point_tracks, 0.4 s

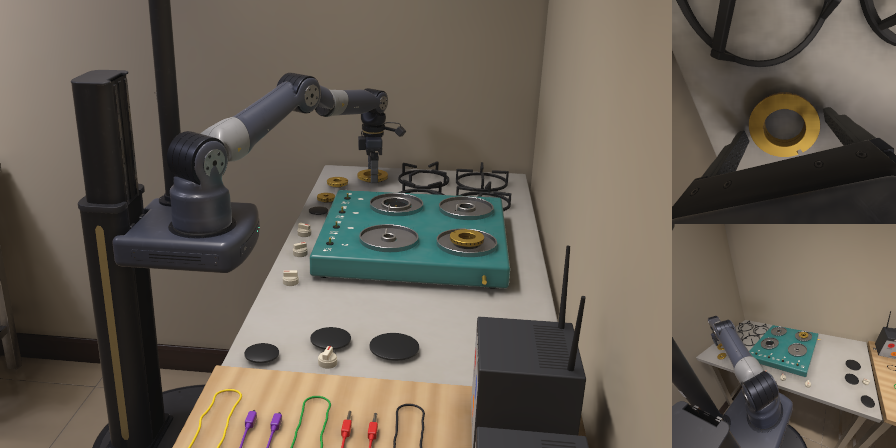R 113 -157 2434, 1 92 38, 3 38 -92, 109. Base. Camera 1650, 0 -92 -38
0: (372.3, 133.9, 2.388)
1: (370.3, 165.1, 2.493)
2: (373.5, 178.7, 2.374)
base: (0.000, 0.000, 0.000)

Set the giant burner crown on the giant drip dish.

0: (372.6, 134.7, 2.388)
1: (371.1, 167.4, 2.480)
2: (373.2, 177.8, 2.388)
